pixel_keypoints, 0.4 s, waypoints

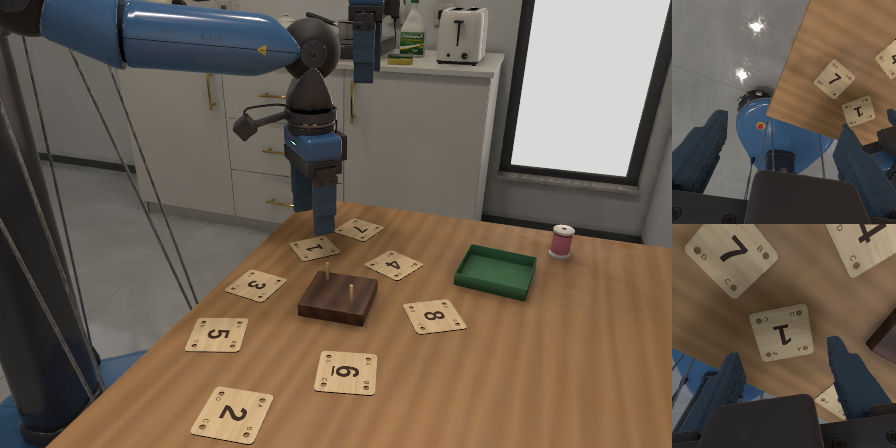R -33 -15 748, 0 90 44, 40 40 -83, 73. L 49 -241 816, 0 90 44, -17 43 -89, 94. Camera 1151, 0 -90 -44

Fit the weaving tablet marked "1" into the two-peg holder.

R478412531468507528492548532 L532145499
